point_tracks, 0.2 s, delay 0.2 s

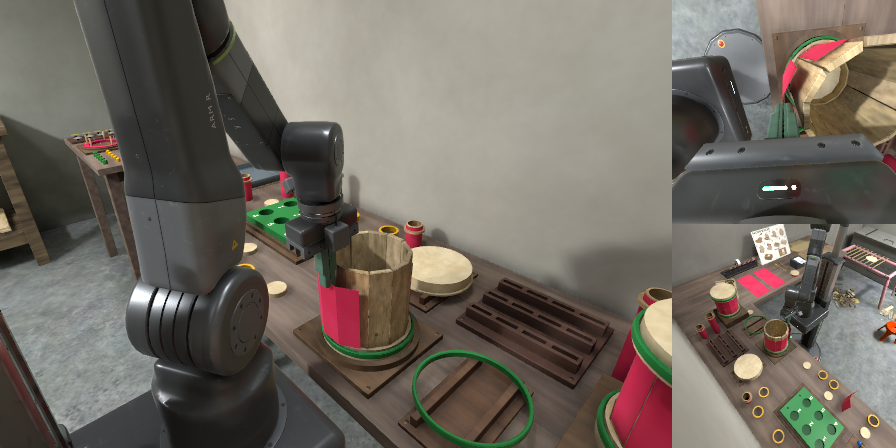R -15 91 654, 6 88 47, 75 -35 56, 0. Base. Camera 1401, -2 -90 -44
0: (320.6, 213.7, 0.597)
1: (321.5, 279.8, 0.648)
2: (330.7, 274.6, 0.659)
base: (0.000, 0.000, 0.000)

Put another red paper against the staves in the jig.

0: (326.5, 215.6, 0.607)
1: (326.4, 280.7, 0.658)
2: (335.4, 275.7, 0.669)
